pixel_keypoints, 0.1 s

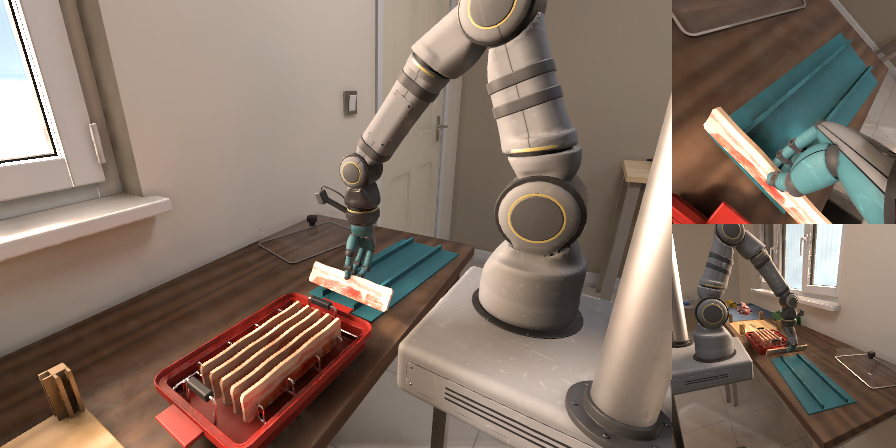R 31 103 722, -34 93 -12, 55 30 78, 3, tips 13 29 105, 18 45 105, 3 45 105. Base. Camera 410, -3 -94 -34

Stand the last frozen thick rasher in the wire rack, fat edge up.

R521462461504548462508550458t501513496i499496498m501496499 B500500500
